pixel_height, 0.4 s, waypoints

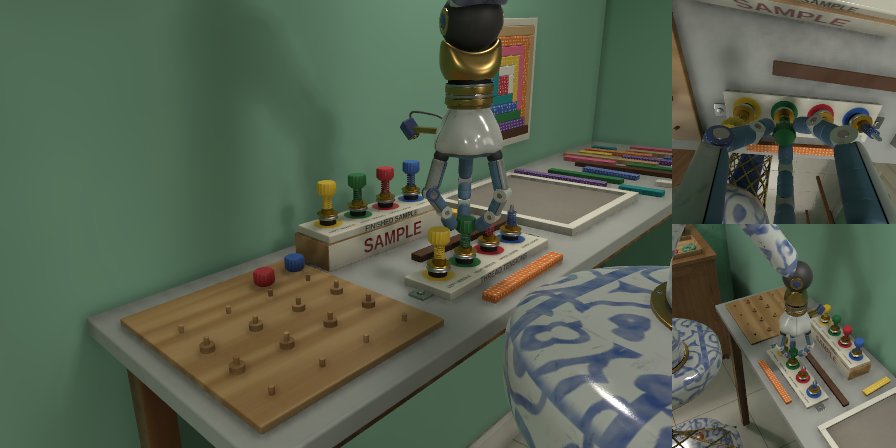R 165 239 719, 1 100 0, 95 0 32, 27, tips 0 -21 146, 19 9 146, -17 12 146. Base. Camera 314, -1 32 95, 100 4 0

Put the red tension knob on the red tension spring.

R464216076500500500506t500496500i503502500m496500499 B500500500
